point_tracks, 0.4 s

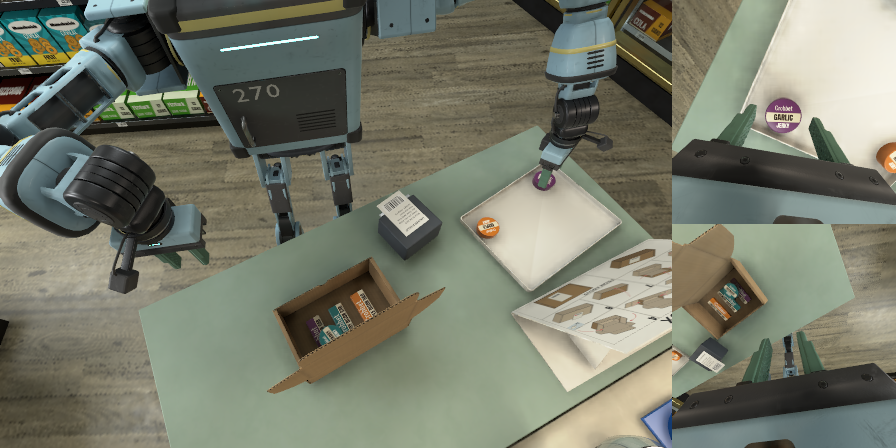R -235 56 607, 7 47 88, -99 14 1, 35. L 578 -137 1018, 19 56 81, -67 68 -31, 74. Base. Camera 1703, -7 -47 -88
0: (150.8, 222.7, 0.501)
1: (205.4, 255.2, 0.607)
2: (171.4, 260.0, 0.607)
10: (562.8, 139.2, 0.921)
11: (541.1, 183.4, 1.003)
12: (558.3, 161.1, 1.032)
base: (0.000, 0.000, 0.000)

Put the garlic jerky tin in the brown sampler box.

0: (150.6, 222.5, 0.501)
1: (205.3, 255.0, 0.607)
2: (171.3, 259.9, 0.607)
10: (557.2, 146.5, 0.947)
11: (536.6, 189.0, 1.029)
12: (553.5, 167.1, 1.058)
